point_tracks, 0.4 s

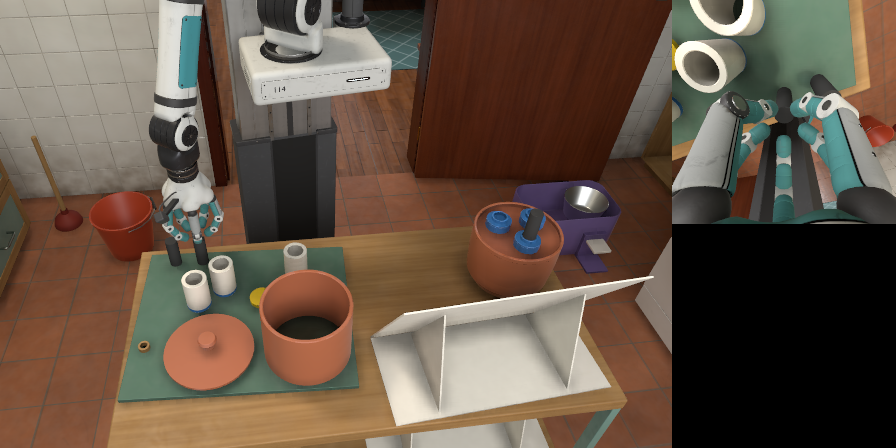R -301 13 1186, -1 74 67, -33 -64 70, 33, tips 0 -24 146, 24 -8 147, 14 20 147, -15 20 146, -23 -7 146. Base. Camera 922, 1 -74 -67
0: (185.2, 185.2, 1.105)
1: (196.6, 237.4, 1.167)
2: (192.9, 221.4, 1.204)
3: (0.000, -0.024, 0.146)
4: (0.024, -0.008, 0.147)
5: (0.014, 0.020, 0.147)
6: (-0.015, 0.020, 0.146)
7: (-0.023, -0.007, 0.146)
base: (0.000, 0.000, 0.000)

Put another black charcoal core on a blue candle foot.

0: (187.9, 192.7, 1.122)
1: (198.9, 243.8, 1.184)
2: (195.1, 227.8, 1.221)
3: (0.000, -0.025, 0.146)
5: (0.014, 0.020, 0.146)
7: (-0.023, -0.008, 0.147)
